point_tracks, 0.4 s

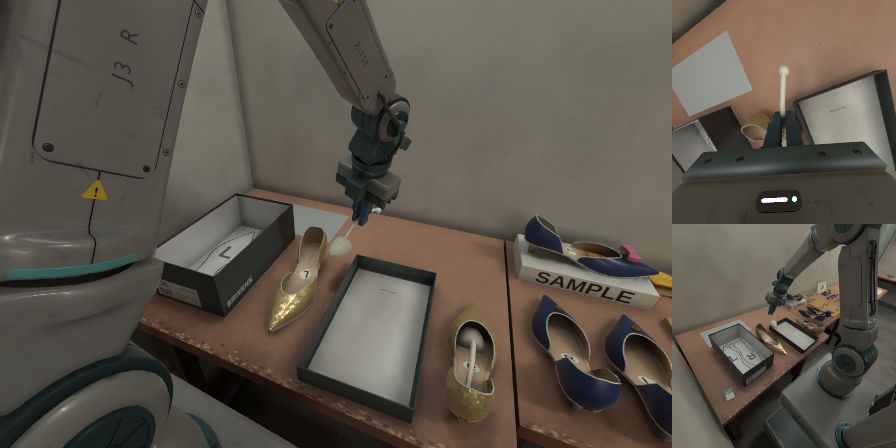R 49 -14 628, -8 69 72, 75 51 -41, 6. Base. Camera 449, 1 -85 -52
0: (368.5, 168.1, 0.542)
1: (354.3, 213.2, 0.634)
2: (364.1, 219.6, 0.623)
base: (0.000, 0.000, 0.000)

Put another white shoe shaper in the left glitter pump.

0: (320.4, 170.7, 0.514)
1: (309.4, 217.7, 0.602)
2: (318.9, 221.0, 0.600)
